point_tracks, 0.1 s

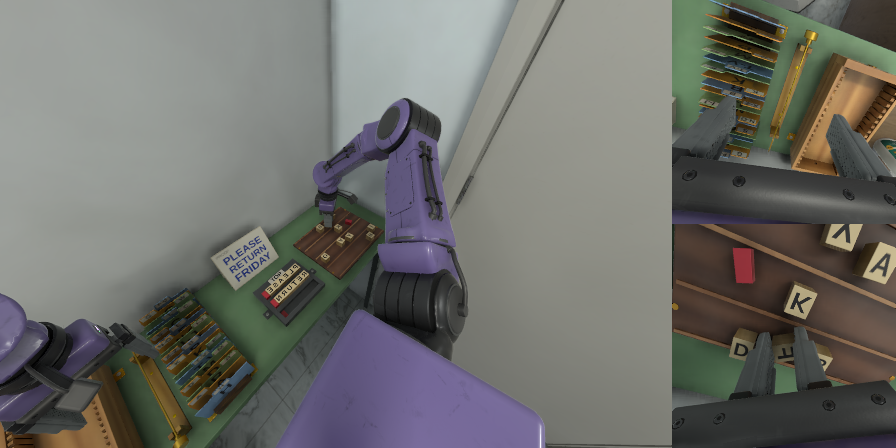R -27 -11 854, 0 69 72, -14 71 -69, 23. L -344 245 348, 0 70 72, -53 61 -59, 94. Base. Head -58 46. Camera 632, 0 -69 -72
0: (327.3, 195.4, 0.768)
1: (328.8, 216.2, 0.869)
2: (327.0, 224.1, 0.840)
10: (40.2, 361.0, 0.262)
11: (68.0, 422.0, 0.314)
12: (150.5, 346.3, 0.382)
base: (0.000, 0.000, 0.000)
head: (-1.011, 0.802)

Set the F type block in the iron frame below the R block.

0: (327.2, 191.3, 0.755)
1: (328.5, 213.7, 0.853)
2: (327.1, 219.8, 0.831)
10: (39.9, 361.2, 0.262)
11: (67.8, 422.1, 0.314)
12: (150.4, 346.3, 0.381)
